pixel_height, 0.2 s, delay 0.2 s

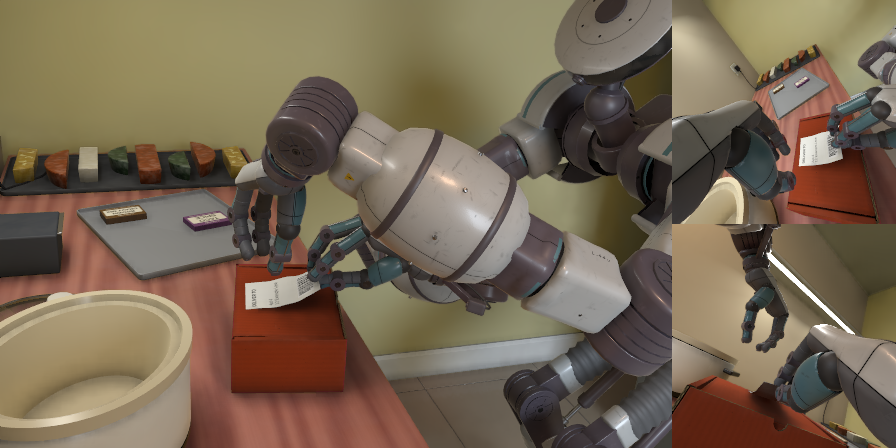R 5 487 1006, -88 48 -8, -48 -87 6, 0, tips 21 50 152, 30 64 155, 6 69 153. L -71 421 927, -5 100 7, 55 9 -83, 28, tips 21 -34 153, 30 -82 154, 6 -83 154. Base. Camera 613, 2 37 93, 100 -5 0

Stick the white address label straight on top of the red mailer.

R323278118500500500500t501512496i499490496m500496498 L266252192500500500501t500500500i500500500m500500500 B500500500
